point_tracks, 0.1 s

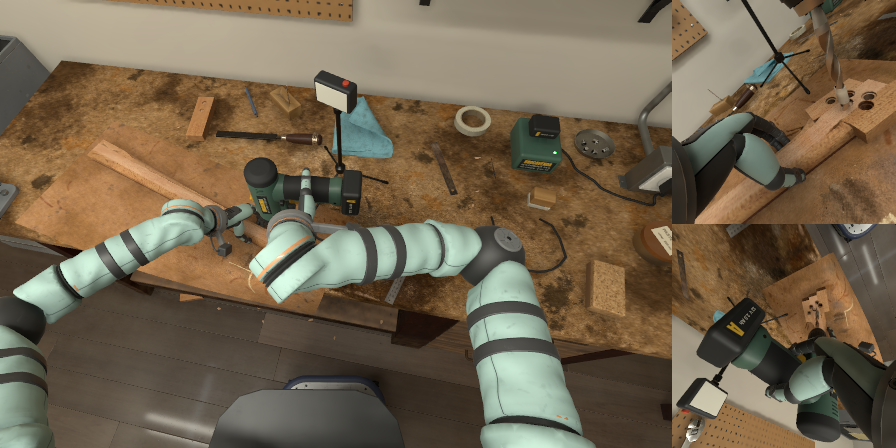R -52 -71 557, 6 -90 43, -22 41 88, 56, tips 13 25 106, 24 73 107, 2 113 98. L -194 17 816, 19 52 83, -49 79 -38, 36, tips 13 -15 104, 17 -63 105, 3 -64 105. Base. Camera 750, -4 -45 -89
0: (295.4, 248.3, 0.505)
1: (306.8, 166.6, 0.523)
2: (300.2, 191.1, 0.591)
3: (0.013, 0.025, 0.106)
4: (0.024, 0.073, 0.107)
5: (0.002, 0.113, 0.098)
10: (231.4, 201.4, 0.716)
11: (246.9, 239.6, 0.805)
12: (260.5, 221.0, 0.826)
13: (0.013, -0.015, 0.104)
14: (0.017, -0.063, 0.105)
15: (0.003, -0.064, 0.105)
base: (0.000, 0.000, 0.000)

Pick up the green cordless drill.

0: (295.1, 248.1, 0.506)
1: (305.9, 169.4, 0.531)
2: (300.5, 188.8, 0.584)
3: (0.023, 0.062, 0.087)
4: (0.017, 0.037, 0.100)
5: (-0.002, 0.115, 0.097)
10: (231.7, 201.8, 0.718)
11: (249.0, 237.3, 0.810)
12: (258.9, 223.7, 0.825)
13: (0.016, -0.048, 0.093)
14: (0.017, -0.042, 0.099)
15: (0.003, -0.053, 0.102)
